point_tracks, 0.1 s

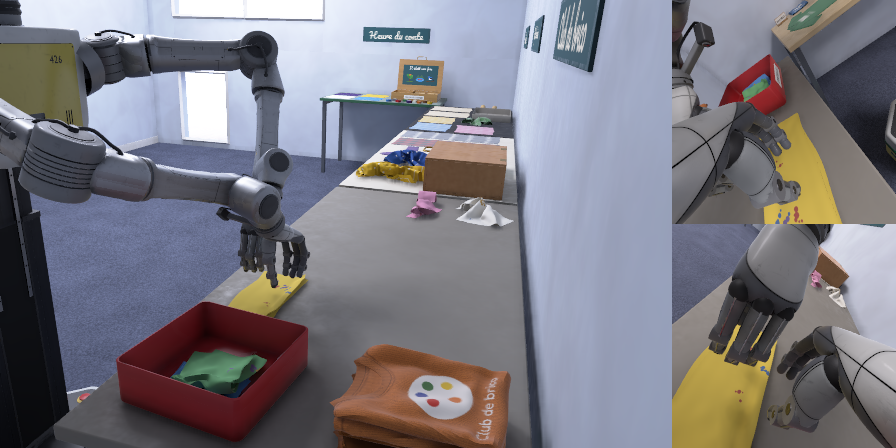R -122 115 1202, -3 94 33, 48 -28 83, 45, tips 14 20 134, 25 81 136, 6 81 136, -12 83 131. L -192 87 1273, -3 95 32, 20 -31 93, 45, tips 14 -20 134, 25 -82 135, 6 -81 136, -12 -82 131. Base. Camera 586, 3 -94 -33
0: (279.8, 223.7, 1.162)
1: (271.9, 279.9, 1.175)
2: (288.3, 269.3, 1.229)
3: (0.014, 0.020, 0.134)
4: (0.025, 0.081, 0.136)
5: (0.006, 0.081, 0.136)
6: (-0.012, 0.083, 0.131)
10: (252.5, 211.3, 1.235)
11: (258.0, 254.8, 1.304)
12: (248.7, 265.1, 1.243)
13: (0.014, -0.020, 0.134)
14: (0.025, -0.082, 0.135)
15: (0.006, -0.081, 0.136)
16: (-0.012, -0.082, 0.131)
base: (0.000, 0.000, 0.000)

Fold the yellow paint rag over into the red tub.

0: (280.9, 223.5, 1.182)
1: (274.4, 279.0, 1.194)
2: (287.7, 268.1, 1.251)
5: (0.006, 0.082, 0.136)
10: (246.5, 215.7, 1.223)
11: (253.7, 259.9, 1.290)
12: (241.0, 269.8, 1.231)
13: (0.014, -0.021, 0.134)
14: (0.025, -0.081, 0.135)
15: (0.006, -0.080, 0.135)
